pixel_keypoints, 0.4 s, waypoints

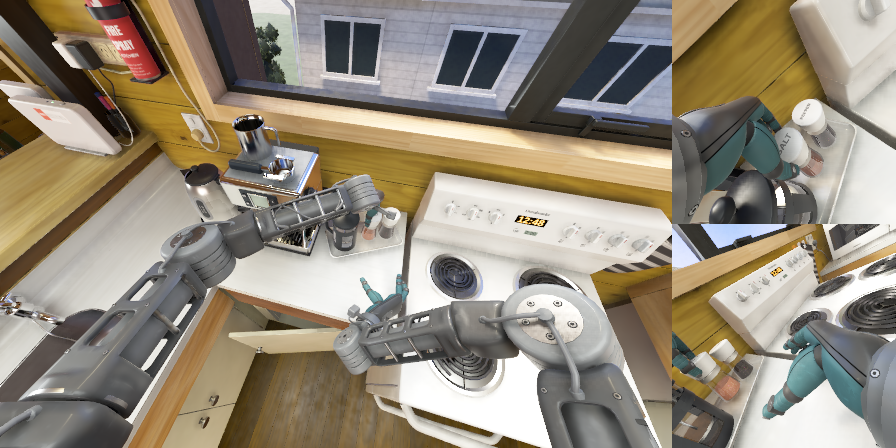R 135 167 666, -4 -49 87, 100 -4 3, 95, tips 15 -8 124, 21 101 126, 4 103 125, -13 103 122. L 116 -27 732, 0 58 82, -43 73 -52, 32, tips 15 -13 125, 15 -74 125, 6 -45 63, -10 -43 55. Base. Camera 714, 0 -58 -82

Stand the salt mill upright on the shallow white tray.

R555633500524584500564581500t500500500i500502499m500500500r500500500 L539453525532495528535484516t500487499i502513498m500501501r500500500 B500500500
